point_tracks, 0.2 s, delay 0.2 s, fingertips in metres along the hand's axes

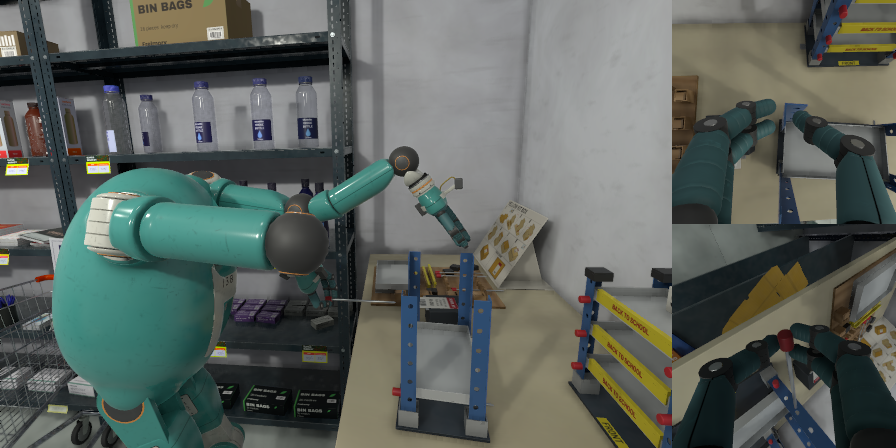R -19 197 983, 41 65 64, 22 -75 62, 7, tips 0 -12 145, 12 14 147, -12 12 146. L 302 38 896, 60 80 4, -22 21 -95, 16, tips 0 17 146, 12 -16 147, -12 -16 147. Base. Camera 539, -3 -98 -21
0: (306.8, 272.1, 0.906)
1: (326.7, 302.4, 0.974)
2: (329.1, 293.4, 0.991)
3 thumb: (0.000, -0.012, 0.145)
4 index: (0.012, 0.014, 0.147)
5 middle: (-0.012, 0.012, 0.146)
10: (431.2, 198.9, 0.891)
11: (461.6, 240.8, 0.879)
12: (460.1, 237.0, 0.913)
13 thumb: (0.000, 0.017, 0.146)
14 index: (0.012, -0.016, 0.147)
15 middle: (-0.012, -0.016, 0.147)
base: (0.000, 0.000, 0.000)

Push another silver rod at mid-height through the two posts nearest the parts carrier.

0: (306.8, 272.1, 0.906)
1: (327.0, 301.2, 0.977)
2: (328.7, 294.5, 0.989)
3 thumb: (0.000, 0.000, 0.140)
4 index: (0.012, 0.000, 0.141)
5 middle: (-0.012, 0.006, 0.144)
10: (430.2, 212.8, 0.897)
11: (460.4, 254.6, 0.885)
12: (459.0, 250.3, 0.919)
14 index: (0.012, -0.015, 0.147)
